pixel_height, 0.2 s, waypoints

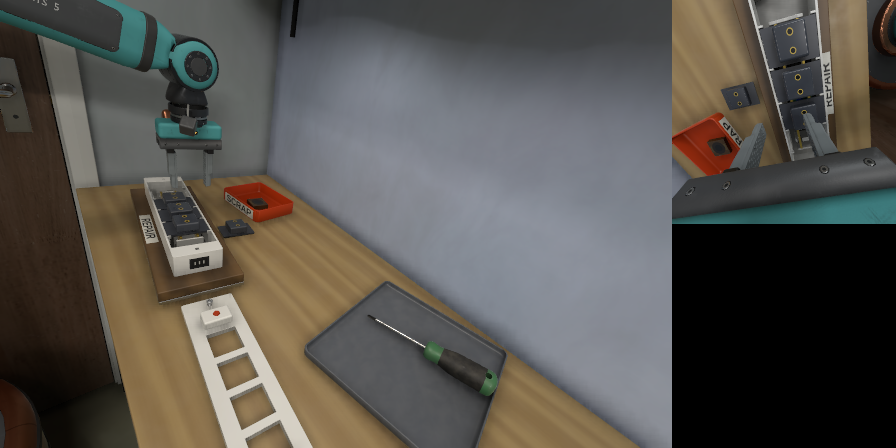R -261 267 610, 0 100 0, -82 0 -58, 53. Camera 389, 9 45 89, 98 -19 0

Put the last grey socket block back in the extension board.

R224186113500500500500
